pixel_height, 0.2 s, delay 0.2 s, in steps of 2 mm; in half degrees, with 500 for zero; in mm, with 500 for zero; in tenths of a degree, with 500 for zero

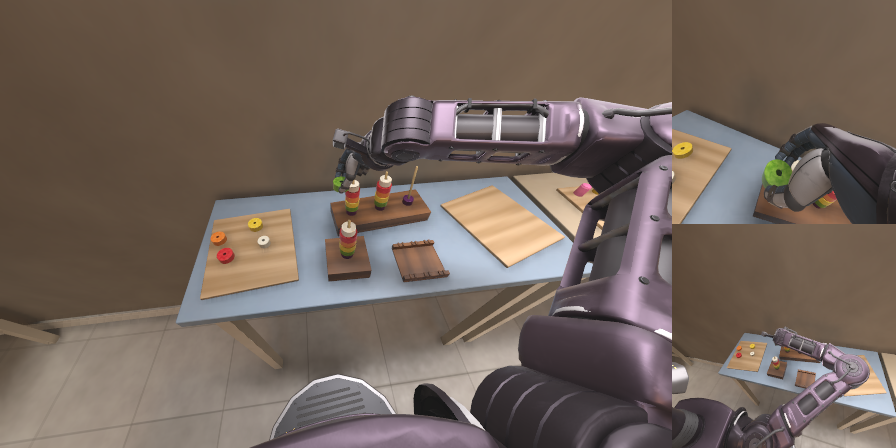R 13 302 378, -38 93 -1, -3 0 100, 29, tips 13 18 105, 20 59 105, 5 59 105, -9 35 50, -18 34 45. Base. Camera 1353, 0 76 65, 100 0 0

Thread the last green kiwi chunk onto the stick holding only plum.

R381168525500512500485t500506499i500497500m500497499r500500500l500500500 B500500500
